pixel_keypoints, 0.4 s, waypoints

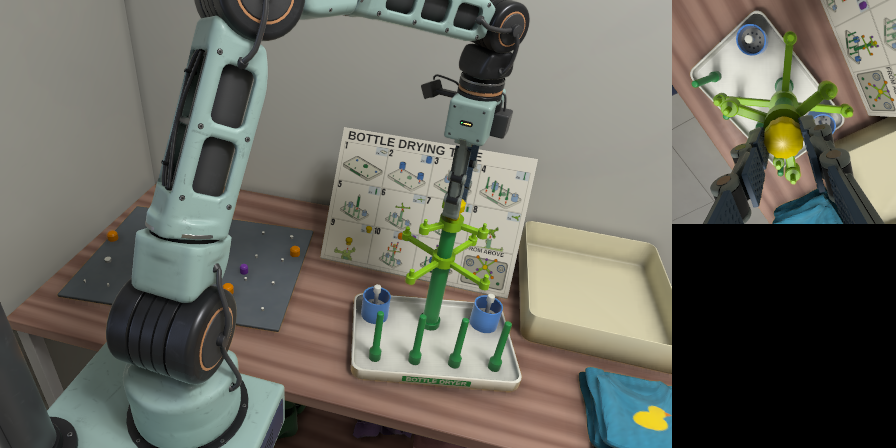R 199 -40 857, -5 82 57, 47 -48 74, 32. Base. Camera 747, 5 -82 -57

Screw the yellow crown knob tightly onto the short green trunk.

R633361499606463516631459483 B500500500
